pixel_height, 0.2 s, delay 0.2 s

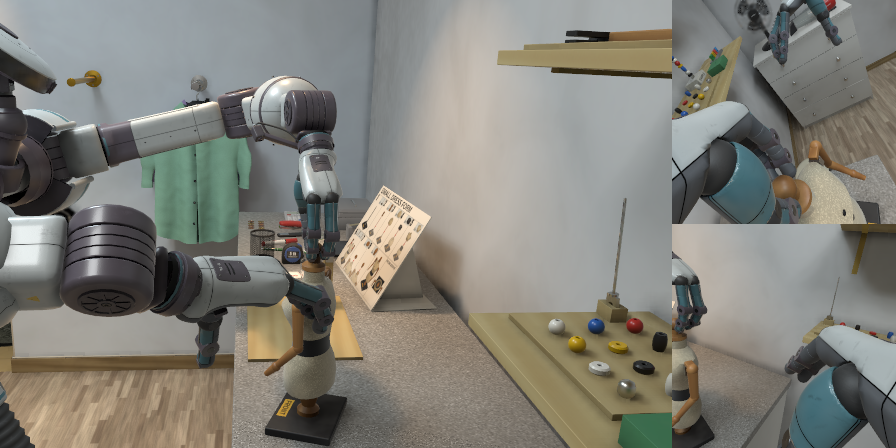R -77 336 724, 12 85 51, 90 -31 29, 119, tips 21 -14 152, 30 130 154, 6 130 155. L -22 320 1058, 1 100 1, -33 0 94, 23, tips 22 -36 153, 34 -79 155, 9 -80 154. Base. Camera 660, 1 25 97, 100 -5 0

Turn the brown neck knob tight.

R260334323500500500500t500500500i500500500m500500500 L315245341499554501485t498492498i499505499m500504499
